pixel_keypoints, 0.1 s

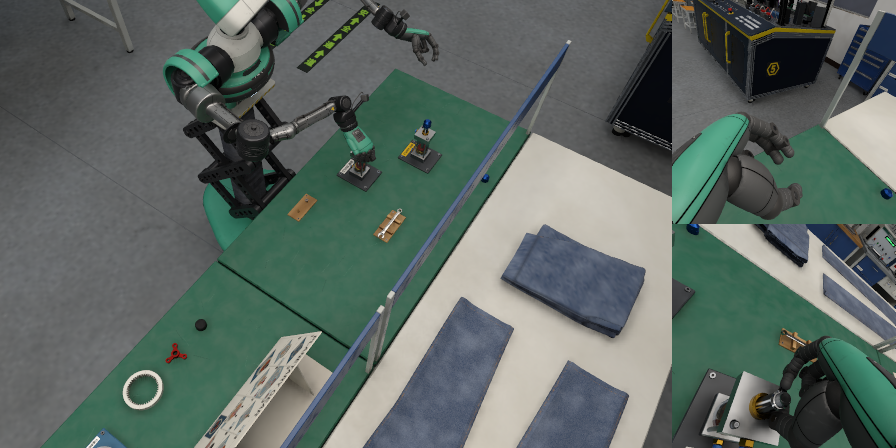R 91 -222 1875, -2 54 84, 70 61 -38, 0, tips 19 36 106, 20 55 107, 6 45 63, -10 43 55, -22 42 50. L 332 -584 1943, 41 88 23, -82 47 -33, 30, tips 15 -24 124, 24 -69 125, 6 -70 125, -10 -40 66, -21 -40 59. Base. Camera 1574, 2 -55 -84

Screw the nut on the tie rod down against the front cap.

R527366498523400498527403499t499499500i502500500m500500500r500500500l501499501 L579205500585259499598249501t499500500i500500500m500500500r500500500l500500500 B500500500
